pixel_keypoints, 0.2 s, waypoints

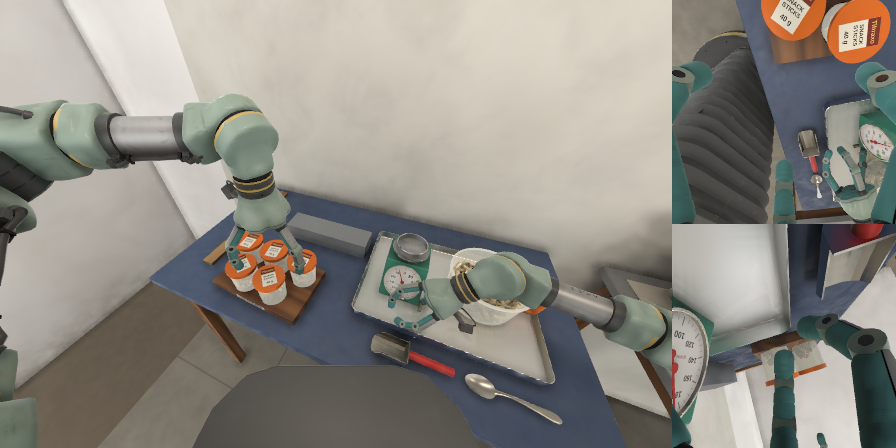R 155 215 552, -69 50 53, -65 -12 -75, 90, tips 0 -118 122, 18 10 147, -18 11 147. L -127 59 456, 0 76 64, 9 -64 76, 119, tips 0 68 147, 59 -33 147, -59 -34 147. Base. Head 0 40. Camera 1369, 0 -76 -65

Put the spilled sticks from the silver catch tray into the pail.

R607612476570632472551645476t500501501i499500500m500499500 L424470500446507505425586495t500500500i500500500m500500500 B500500500 E500500
